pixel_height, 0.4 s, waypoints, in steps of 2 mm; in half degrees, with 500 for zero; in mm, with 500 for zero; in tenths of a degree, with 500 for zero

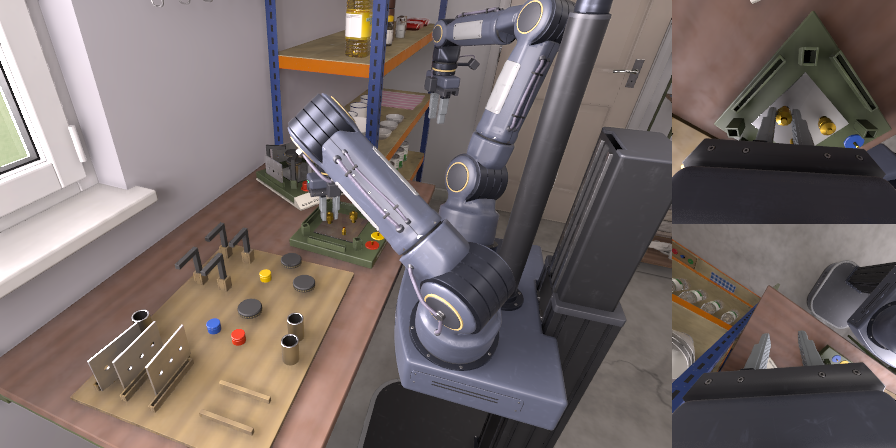R 301 368 1161, 0 100 0, 29 0 -96, 40. L -8 566 925, 0 100 0, 96 0 29, 22. Base. Camera 1482, 1 54 84, 100 -2 0

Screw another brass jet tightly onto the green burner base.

R436116557 L328214458500496500515 B500500500
